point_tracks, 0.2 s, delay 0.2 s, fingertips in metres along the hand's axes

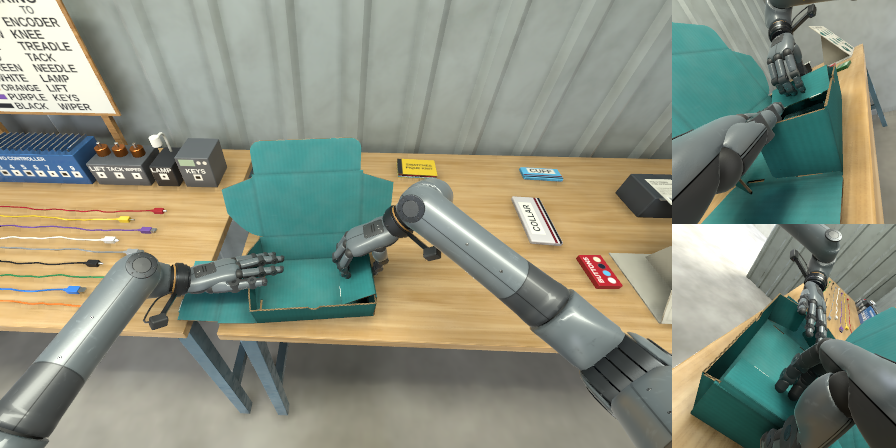R 51 99 678, -5 67 74, -100 -1 -6, 43, tips 16 15 124, 26 73 125, 6 75 124, -15 69 121. L -192 160 693, 43 61 67, -77 63 -8, 26, tips 57 -104 74, 33 -140 100, 6 -152 102, -22 -141 101. Base. Head 0 46. Camera 626, 0 -70 -72
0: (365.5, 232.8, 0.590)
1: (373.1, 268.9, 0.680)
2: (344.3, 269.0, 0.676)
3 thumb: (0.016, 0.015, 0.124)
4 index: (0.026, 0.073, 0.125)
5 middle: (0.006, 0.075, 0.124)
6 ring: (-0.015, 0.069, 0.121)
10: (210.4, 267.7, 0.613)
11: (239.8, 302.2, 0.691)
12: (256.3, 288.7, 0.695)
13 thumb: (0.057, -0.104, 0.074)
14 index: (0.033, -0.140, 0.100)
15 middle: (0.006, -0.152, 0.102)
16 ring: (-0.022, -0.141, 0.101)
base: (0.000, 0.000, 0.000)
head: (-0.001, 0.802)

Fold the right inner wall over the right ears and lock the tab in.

0: (373.5, 230.3, 0.592)
1: (371.2, 267.9, 0.681)
2: (350.1, 266.9, 0.674)
3 thumb: (0.018, 0.028, 0.123)
4 index: (0.025, 0.069, 0.125)
5 middle: (0.006, 0.073, 0.124)
6 ring: (-0.015, 0.068, 0.121)
10: (213.3, 272.1, 0.616)
11: (241.3, 306.0, 0.695)
12: (258.4, 292.4, 0.699)
13 thumb: (0.059, -0.103, 0.075)
14 index: (0.033, -0.141, 0.100)
15 middle: (0.006, -0.153, 0.102)
16 ring: (-0.021, -0.139, 0.103)
